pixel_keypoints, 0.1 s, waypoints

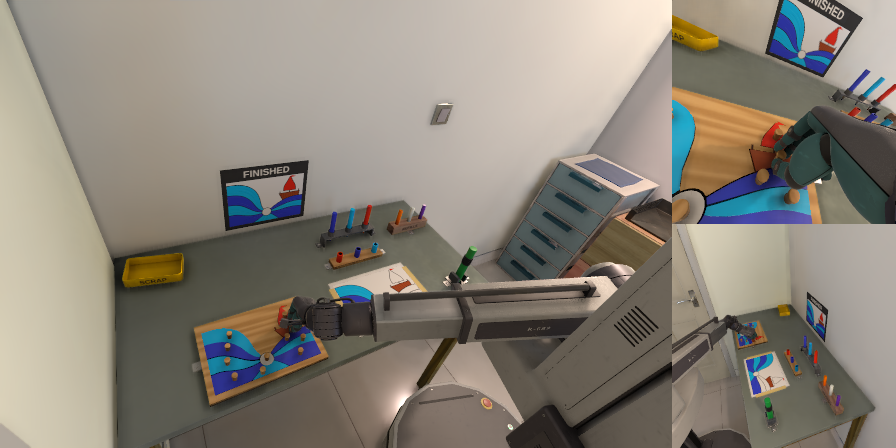R -125 282 935, -39 71 58, -14 -67 73, 8, tips 15 35 122, 23 59 122, 6 58 122, -8 30 73, -17 29 65. Base. Camera 851, 14 -77 -62

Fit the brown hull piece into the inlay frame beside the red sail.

R469611499455652503455643496t500502499i500499500m500499500r500500499l501501501 B500500500
